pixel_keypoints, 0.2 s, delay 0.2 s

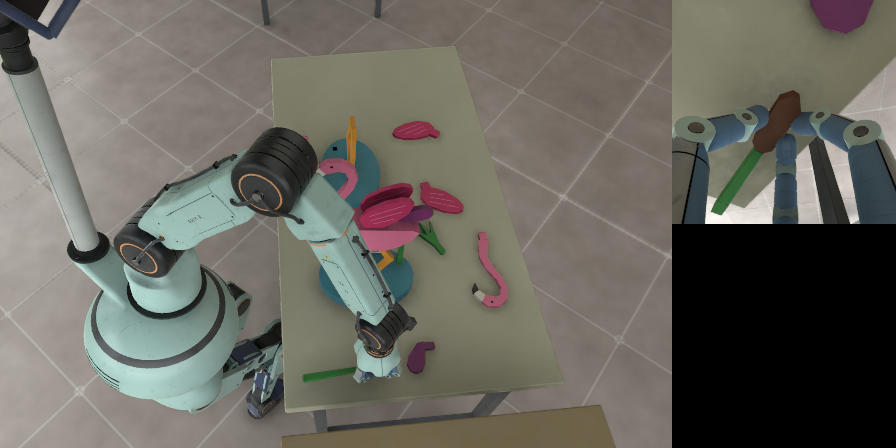R 83 313 1171, 1 54 84, 17 83 -54, 17, tips 0 -22 147, 11 8 144, -10 8 144. Base. Camera 1201, -1 -54 -84

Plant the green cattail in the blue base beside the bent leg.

R555651459552683455556696461t500521490i496486495m505484494
